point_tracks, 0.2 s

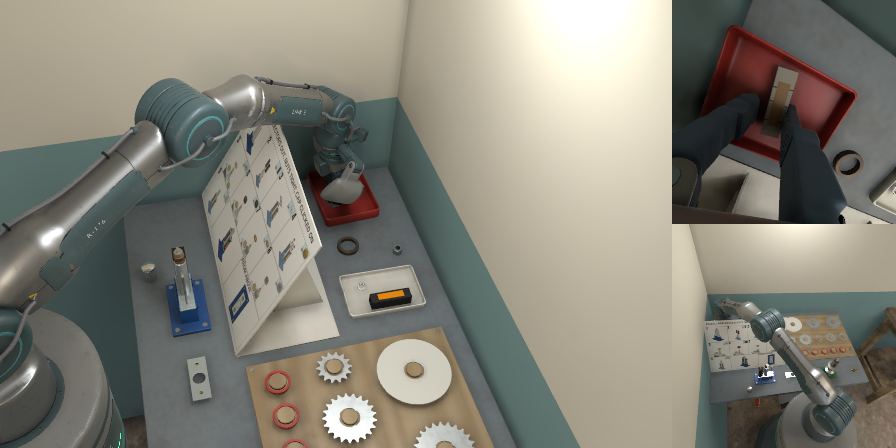R 14 -60 1592, 10 62 78, 46 66 -59, 32. Base. Camera 1145, 4 -68 -73
0: (335.8, 156.0, 1.498)
1: (335.8, 187.0, 1.607)
2: (347.2, 202.6, 1.576)
base: (0.000, 0.000, 0.000)

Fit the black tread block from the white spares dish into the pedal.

0: (336.3, 150.1, 1.483)
1: (336.3, 181.8, 1.592)
2: (347.8, 197.4, 1.561)
